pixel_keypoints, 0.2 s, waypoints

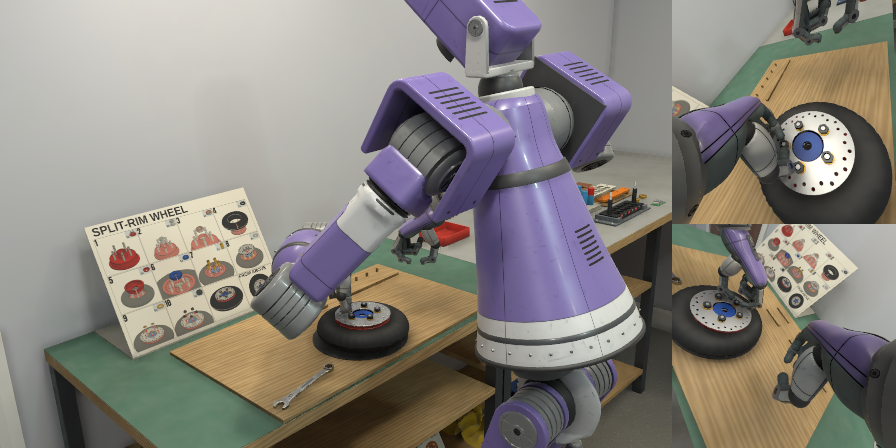R 184 94 1583, 5 95 31, -96 -4 27, 9, tips 17 30 106, 18 64 108, 6 43 74, -10 40 66. L 26 188 1496, 18 96 23, -6 24 -97, 7, tips 17 -32 106, 18 -63 109, 7 -44 67, -10 -41 60. Base. Camera 709, -5 -95 -31

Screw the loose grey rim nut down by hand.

R578485500587560500571559501t500501500i500500500m500500499r500500499 L501550499513631499508624502t500500500i500500499m500500506r500500505 B500500500
